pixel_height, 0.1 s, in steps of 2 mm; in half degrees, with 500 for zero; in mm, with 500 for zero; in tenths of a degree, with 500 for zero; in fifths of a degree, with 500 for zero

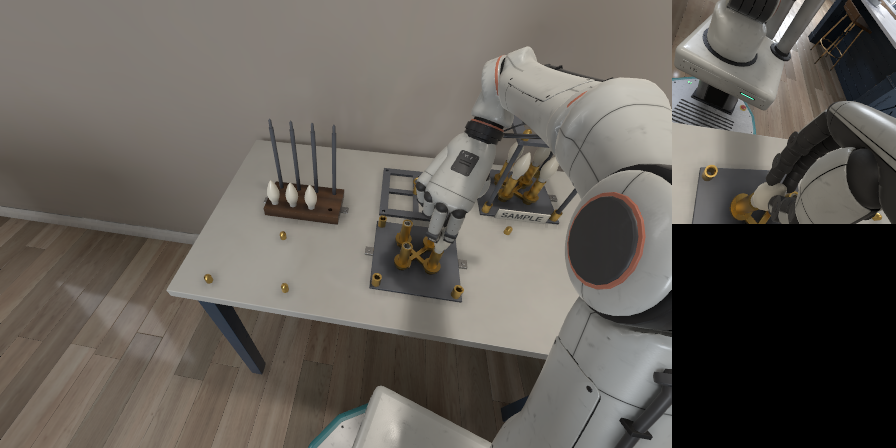R 238 496 411, 5 100 6, -64 8 -77, 8, tips 18 52 175, 34 79 177, 9 84 178, -14 61 79, -31 60 72. Base. Head 27 49. Camera 1488, 0 76 65, 100 0 0

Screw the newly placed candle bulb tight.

R447229495501500500492t503503499i500499500m499497499r500500500l501500500 B500500500
